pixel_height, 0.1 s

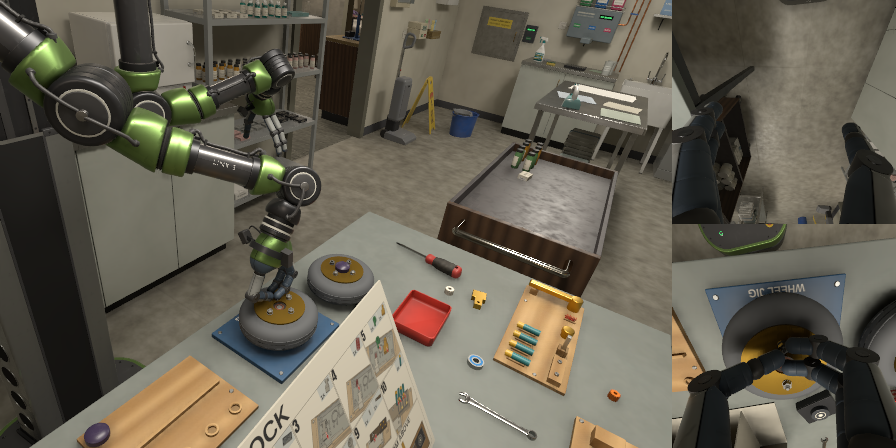R -59 571 663, 5 100 3, 56 -5 83, 0, tips 0 -8 128, 12 10 131, -12 4 128. L -161 455 1223, 9 99 10, -79 1 61, 126, tips 0 75 145, 12 -74 147, -12 -74 147. Base. Camera 648, 6 50 86, 99 -12 0

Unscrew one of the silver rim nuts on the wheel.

R271297076496430503500t500505498i500493497m500500500 L263140193 B500500500
